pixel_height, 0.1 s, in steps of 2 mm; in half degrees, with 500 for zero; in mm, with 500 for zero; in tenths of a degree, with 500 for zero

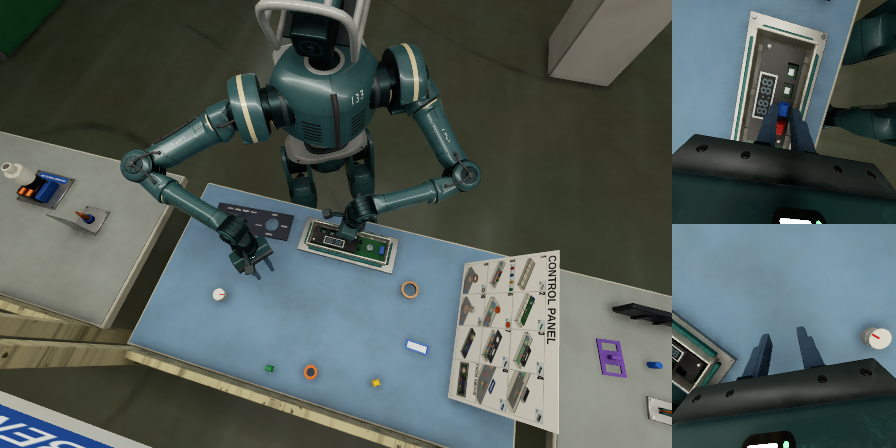R -246 949 249, 19 94 -29, -83 0 -56, 36. L -6 978 394, -30 95 7, 26 1 96, 18. Base. Camera 1873, -2 92 39, 100 2 0

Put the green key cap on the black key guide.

R263286460499517500500 L340226463500500500500 B500500500
